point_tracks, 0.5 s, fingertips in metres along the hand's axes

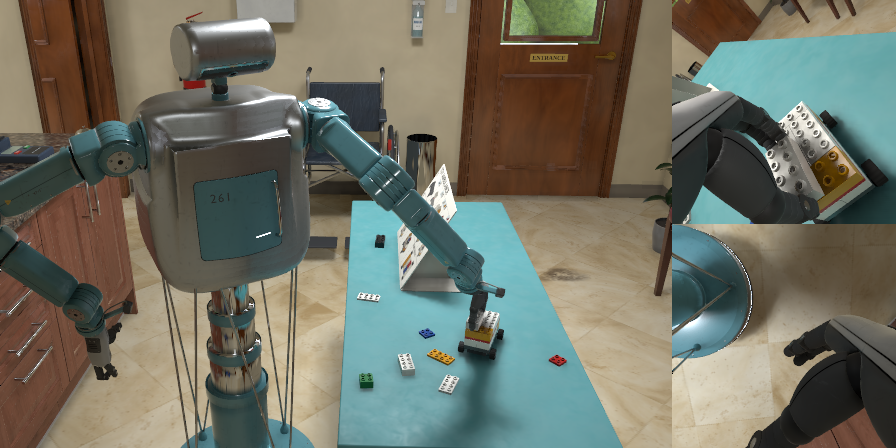R -547 312 1638, 3 17 98, -8 98 -17, 96, tips 15 -12 123, 21 106 124, 4 106 125. L 353 238 1671, 1 92 40, -41 37 -84, 57, tips 15 -11 124, 20 -82 125, 5 -83 125. Base. Camera 1707, 0 -92 -40
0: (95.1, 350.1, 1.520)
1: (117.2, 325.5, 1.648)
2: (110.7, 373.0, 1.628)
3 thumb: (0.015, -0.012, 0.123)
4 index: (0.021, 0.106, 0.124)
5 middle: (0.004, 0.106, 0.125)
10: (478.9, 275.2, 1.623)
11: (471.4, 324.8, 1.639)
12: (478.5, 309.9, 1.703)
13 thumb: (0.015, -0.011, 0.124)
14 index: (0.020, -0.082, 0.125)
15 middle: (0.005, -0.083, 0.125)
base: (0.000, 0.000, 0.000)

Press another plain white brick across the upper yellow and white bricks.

0: (95.0, 350.1, 1.520)
1: (117.2, 325.5, 1.648)
2: (110.7, 373.1, 1.628)
10: (477.6, 281.6, 1.630)
11: (470.9, 329.5, 1.652)
12: (476.6, 317.2, 1.704)
13 thumb: (0.018, -0.050, 0.114)
14 index: (0.020, -0.056, 0.120)
15 middle: (0.005, -0.070, 0.122)
